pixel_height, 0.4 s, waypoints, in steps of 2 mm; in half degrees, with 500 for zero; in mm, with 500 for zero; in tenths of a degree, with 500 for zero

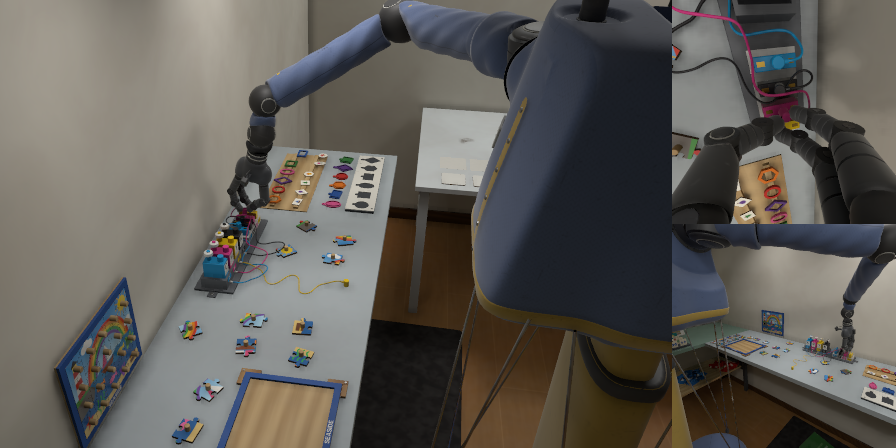R -260 957 1629, -23 96 13, -91 -26 31, 0, tips 0 -11 174, 15 16 178, -15 -2 174. Base. Camera 1842, 1 53 85, 100 -1 0

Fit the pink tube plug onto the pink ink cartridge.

R246207438500485500500t500527484i500472487m500484490
